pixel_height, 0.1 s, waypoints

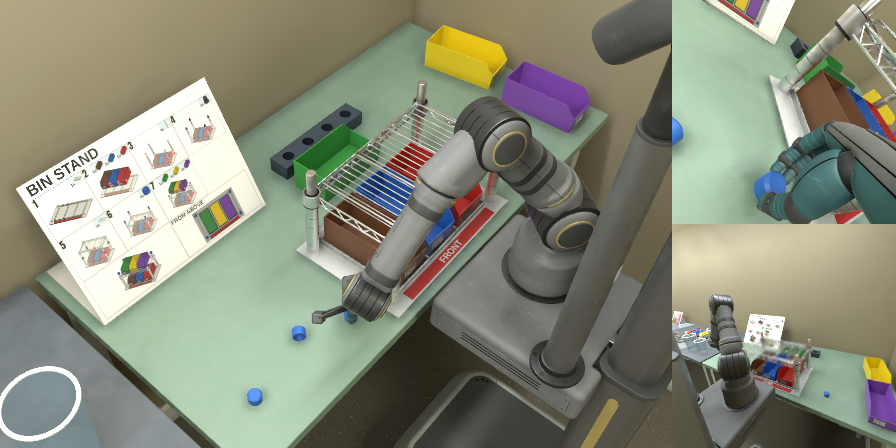R 35 1107 781, 0 100 0, -6 0 100, 19, tips 13 22 105, 18 54 106, 4 54 106. Base. Camera 1146, 1 74 67, 100 -1 0

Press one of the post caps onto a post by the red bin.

R350299074500500500485t502517495i500488496m500494498 B500501500
